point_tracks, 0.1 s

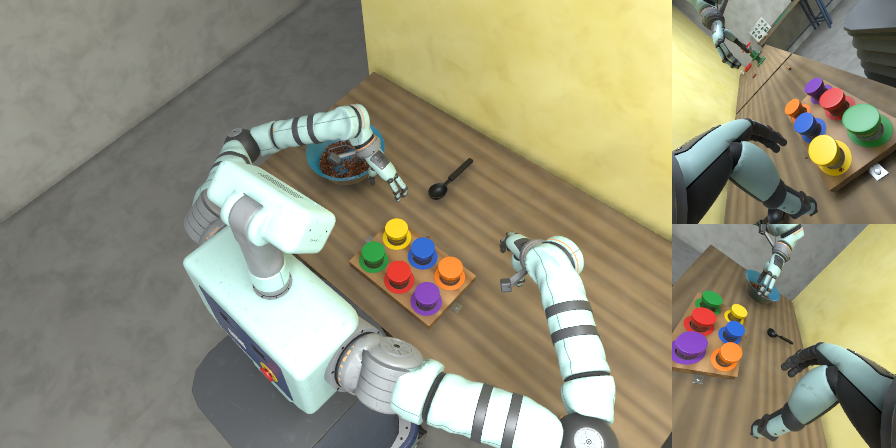R 359 83 1134, 13 54 83, -17 -82 55, 68, tips 13 -1 105, 18 80 105, 3 80 105. L 124 -86 1380, 14 54 83, -77 -47 43, 69, tips 13 2 104, 18 -80 105, 3 -81 105. Base. Camera 1292, -13 -54 -83
0: (520.1, 232.9, 1.034)
1: (518.8, 282.6, 1.110)
2: (504.0, 245.8, 1.158)
3: (0.013, -0.001, 0.105)
4: (0.018, 0.080, 0.105)
5: (0.003, 0.080, 0.105)
10: (381.6, 157.8, 1.280)
11: (370.5, 180.5, 1.399)
12: (399.5, 196.7, 1.361)
13: (0.013, 0.002, 0.104)
14: (0.018, -0.080, 0.105)
15: (0.003, -0.081, 0.105)
base: (0.000, 0.000, 0.000)

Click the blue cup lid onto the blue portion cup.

0: (520.0, 232.9, 1.034)
1: (518.7, 282.6, 1.110)
2: (503.9, 245.9, 1.158)
4: (0.017, 0.080, 0.105)
10: (371.5, 144.3, 1.287)
11: (359.8, 169.1, 1.405)
12: (390.6, 182.4, 1.370)
13: (0.013, 0.001, 0.104)
